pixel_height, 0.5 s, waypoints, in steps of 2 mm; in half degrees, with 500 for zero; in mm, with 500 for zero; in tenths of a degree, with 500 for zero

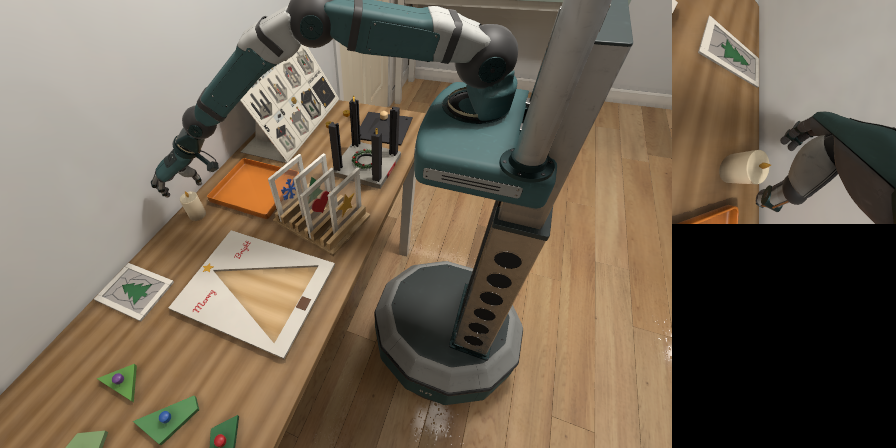R -485 649 758, -13 94 32, -93 0 -38, 73, tips 15 3 125, 21 90 126, 4 91 125. Base. Camera 1567, -7 74 67, 100 9 0

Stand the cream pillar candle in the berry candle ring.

R189200431500499500499t500500500i500500500m500500500 B500500500
